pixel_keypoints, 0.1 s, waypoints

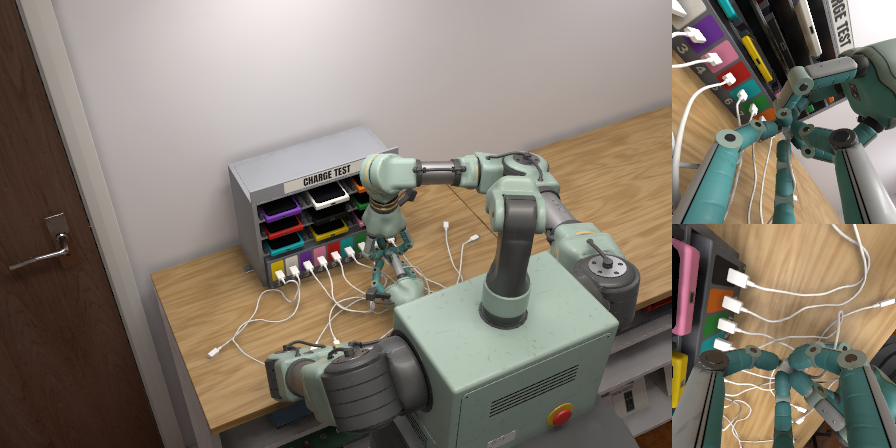R 108 64 1665, 5 70 71, 29 67 -68, 14, tips 0 -15 132, 13 6 133, -13 6 133. L 114 80 1652, -29 -67 69, -5 -71 -71, 17, tips 0 17 146, 15 -8 147, -13 -8 147. Base. Camera 1253, -3 -75 -66

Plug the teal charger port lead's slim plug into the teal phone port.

R547485500546537497549547503t500502499i493498496m505498497 L569610502549544503549557500t500496500i496503500m505503499 B500500500
